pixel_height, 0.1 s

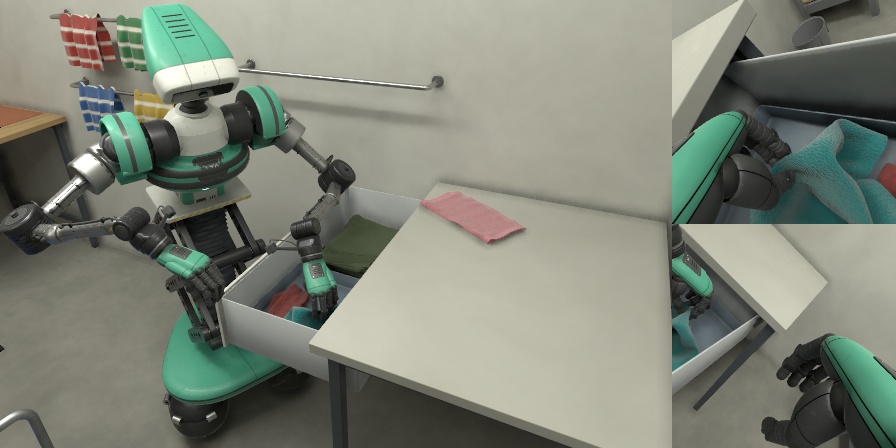R -316 694 912, 17 99 -4, 95 -17 -25, 43, tips 15 18 125, 21 76 126, 4 75 125, -13 76 122, -27 78 109. L -86 876 1058, 0 100 1, -33 -1 95, 3, tips 14 -43 122, 22 -60 126, 3 -62 127, -12 -52 122, -28 -53 109. Base. Camera 976, -2 50 87, 100 4 0

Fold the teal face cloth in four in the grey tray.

R206292281500500500501t500500500i500500500m500500500r500500500l500499500 L316311097500500500497t507463477i498527488m501517493r500500500l500500500 B500500500
